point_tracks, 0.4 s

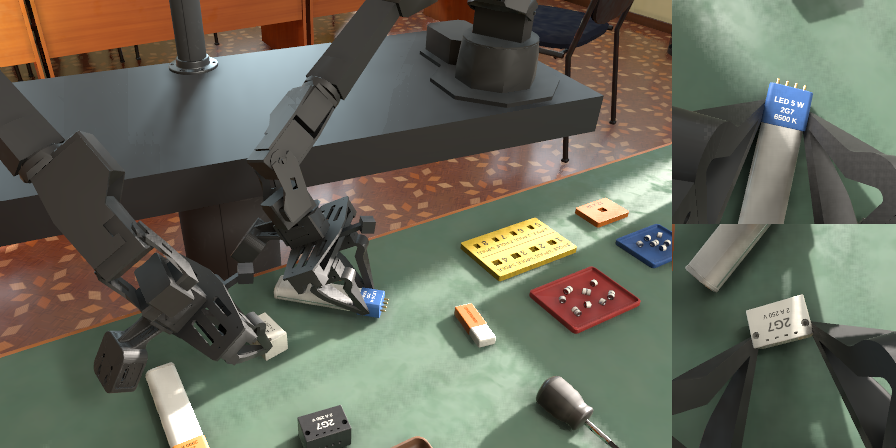R -95 125 691, 45 50 74, 61 44 -66, 44. L 32 91 753, 50 78 38, -26 55 -79, 31. Camera 514, -1 -83 -56
0: (181.9, 290.5, 0.601)
1: (235.5, 319.6, 0.712)
2: (265.2, 351.9, 0.670)
10: (310.4, 220.4, 0.708)
11: (356.2, 311.7, 0.733)
12: (365.8, 284.4, 0.773)

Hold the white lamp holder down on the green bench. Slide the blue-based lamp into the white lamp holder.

0: (176.6, 284.3, 0.608)
1: (235.6, 318.1, 0.714)
2: (258.3, 349.9, 0.672)
10: (310.2, 192.9, 0.721)
11: (346.1, 292.2, 0.717)
12: (367.9, 274.2, 0.750)
